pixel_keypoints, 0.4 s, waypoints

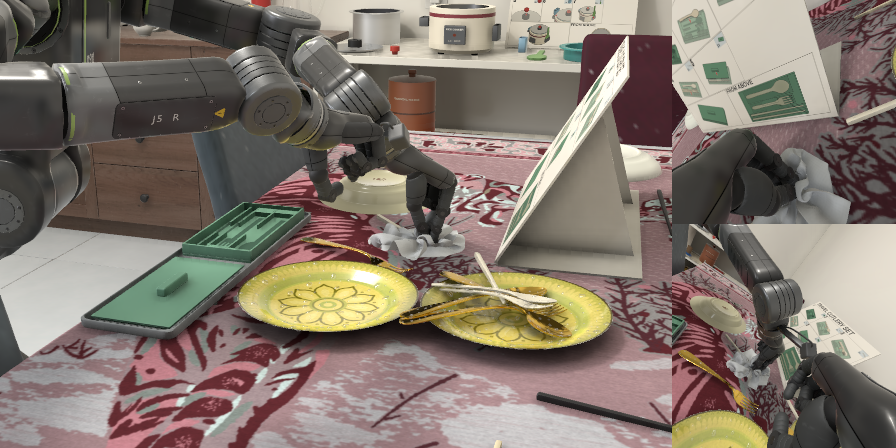R 16 -41 1090, 23 80 55, 59 -56 58, 7, tips 18 31 106, 18 63 108, 7 43 74, -10 40 66, -21 39 59. L 134 14 1294, 1 95 32, -94 12 -31, 0, tips 15 -40 125, 24 -50 126, 3 -46 125, -10 -43 56, -22 -42 51. Base. Camera 1197, -1 -95 -32

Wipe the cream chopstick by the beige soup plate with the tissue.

R490319500505459499519438501t500499501i500500500m500500499r500500499l500500500 L604401482595525482607522482t502480492i497509497m502507496r500500500l501500499 B500500500
